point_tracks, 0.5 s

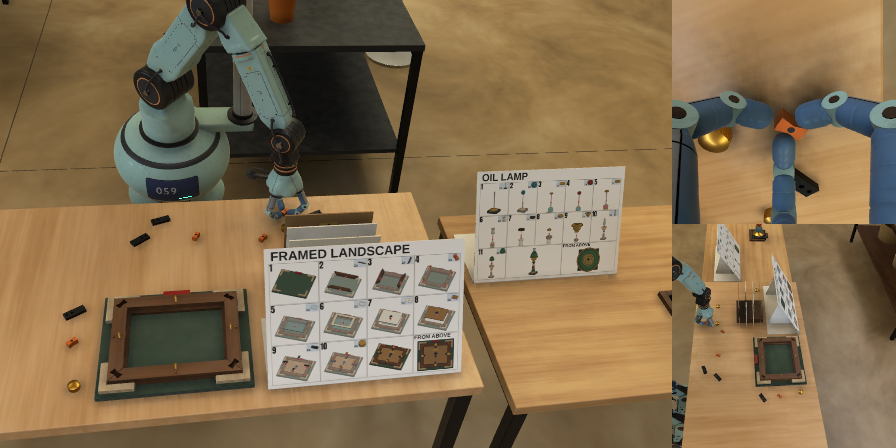R -140 -28 1831, -8 74 67, 63 -48 61, 19, tips 0 -18 133, 15 9 132, -15 9 132. Base. Camera 1221, 8 -74 -67
0: (284.0, 177.5, 1.751)
1: (277.6, 216.2, 1.819)
2: (287.5, 209.2, 1.843)
3: (0.000, -0.018, 0.133)
4: (0.015, 0.009, 0.132)
5: (-0.015, 0.009, 0.132)
base: (0.000, 0.000, 0.000)

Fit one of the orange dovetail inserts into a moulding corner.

0: (284.0, 177.4, 1.751)
1: (280.0, 214.4, 1.825)
2: (285.0, 210.9, 1.837)
3: (0.000, -0.011, 0.132)
4: (0.009, 0.005, 0.132)
5: (-0.008, 0.005, 0.132)
